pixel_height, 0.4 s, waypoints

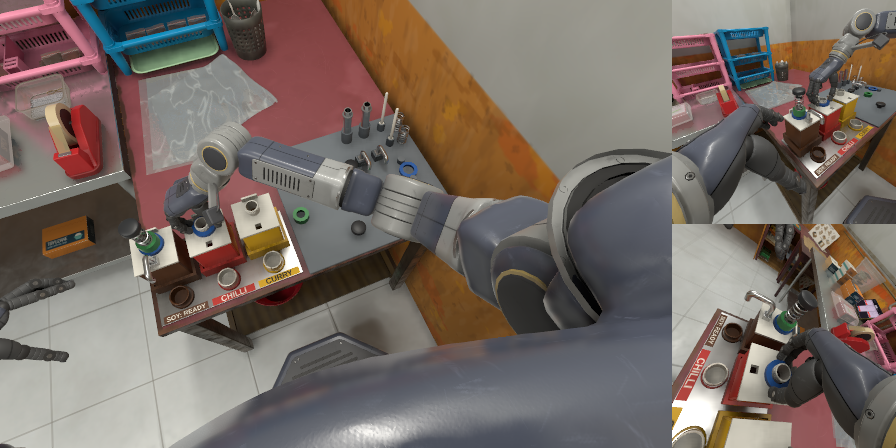R -286 623 300, -1 100 -4, -99 -1 -12, 43, tips 15 12 125, 24 70 126, 6 70 126, -10 42 59, -21 41 54. L -462 572 95, 55 79 26, 8 26 -96, 96, tips 15 12 123, 21 -106 124, 4 -106 125, -13 -107 122, -28 -104 102. Base. Head -22 64. Camera 763, 0 90 44, 100 0 0

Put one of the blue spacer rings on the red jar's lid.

R196217166500502500521t500489499i500517499m500517499r500500502l500498502 L061319191 B500500500
